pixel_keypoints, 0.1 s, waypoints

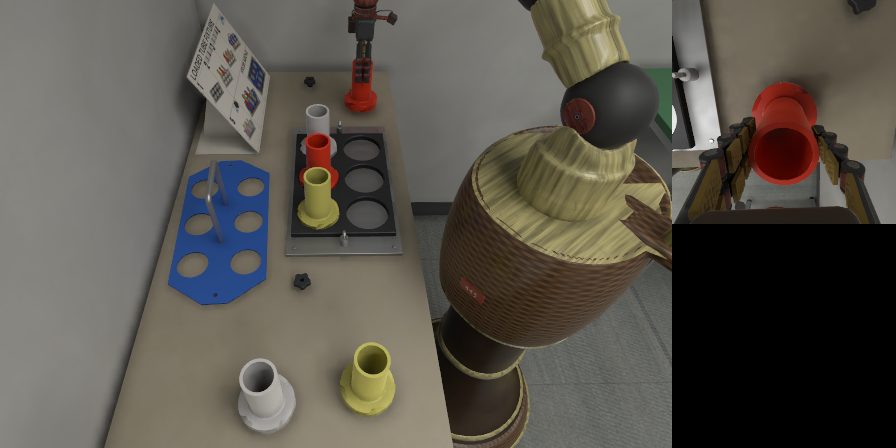R 81 -486 1386, -1 64 77, -2 -77 64, 64. Base. Camera 895, 1 -64 -77

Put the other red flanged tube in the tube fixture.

R532210450529279454528259452 B500500500
